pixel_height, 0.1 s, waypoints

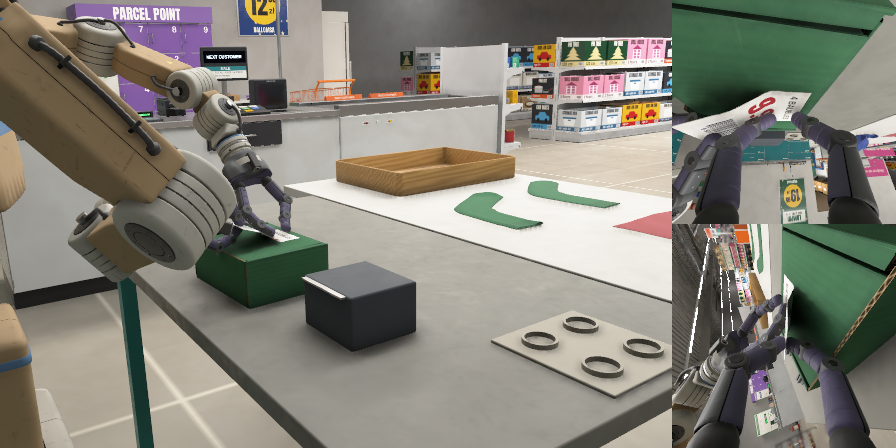R -171 246 992, 45 31 84, -28 94 -20, 0, tips 0 -5 146, 0 7 146. L -110 263 1041, 47 77 -44, 70 -1 71, 17, tips 0 17 146, 0 -17 147. Base. Camera 358, -1 24 97, 100 3 0

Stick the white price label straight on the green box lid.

R236224112500499500501t500510495i500486493 L276229088499499501499t500501500i500500499 B499500499
